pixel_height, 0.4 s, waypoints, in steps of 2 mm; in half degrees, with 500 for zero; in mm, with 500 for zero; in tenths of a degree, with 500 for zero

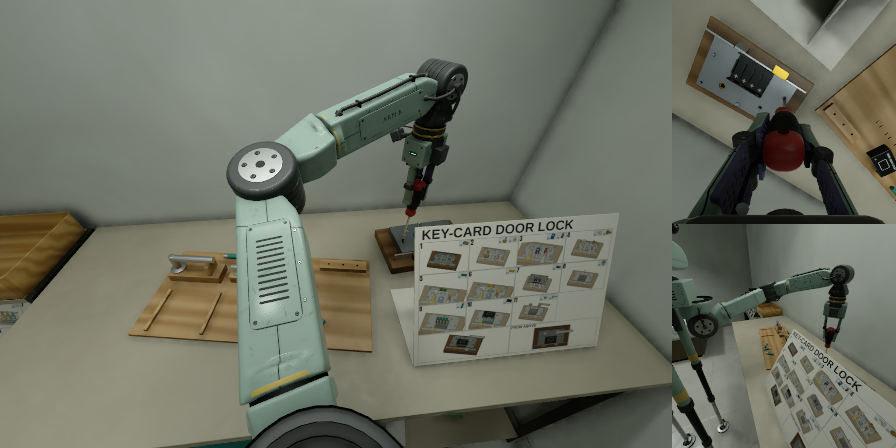R 188 368 525, 0 100 0, -73 0 -68, 30. Base. Camera 1355, 0 66 75, 100 0 0

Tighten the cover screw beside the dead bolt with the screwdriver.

R412193494500387500491 B500500500
